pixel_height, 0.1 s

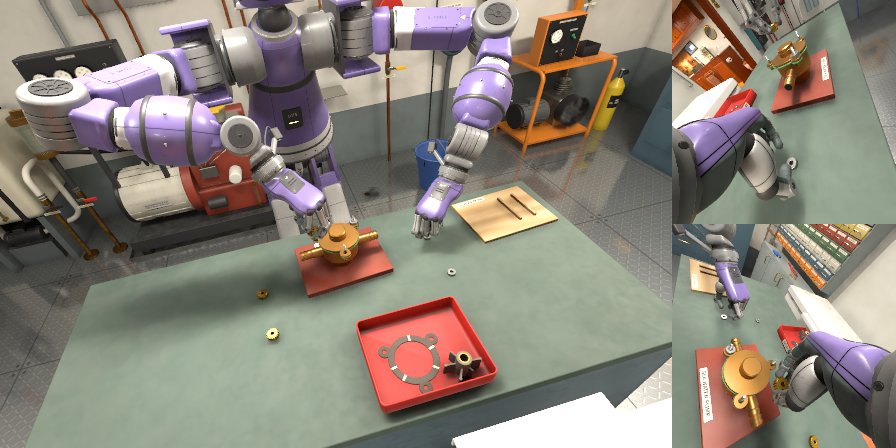R -102 460 513, 0 100 1, 86 1 -51, 16, tips 15 30 124, 24 61 125, 5 60 125, -10 43 55. L 155 583 603, 0 100 1, 69 0 72, 16, tips 17 -26 106, 17 -68 108, 6 -44 74, -10 -40 66. Base. Camera 607, -8 66 75, 99 12 0

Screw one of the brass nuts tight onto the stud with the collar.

R331214147500489500485t500514496i499495498m500493497r500500500 L427231025500500500499t500500500i500500500m500500500r500500500 B500500500
